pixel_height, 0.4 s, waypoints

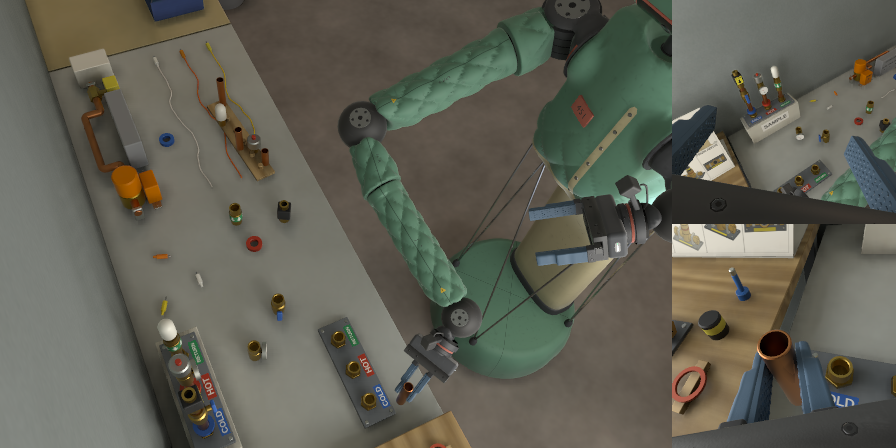R 241 1375 398, -55 53 -65, -76 0 64, 21. L 386 862 510, -92 38 2, 18 37 91, 110. Base. Camera 1523, 5 86 51, 100 -6 0

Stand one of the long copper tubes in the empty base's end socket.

R380388142500500499479 L539234660500500500500 B500500500
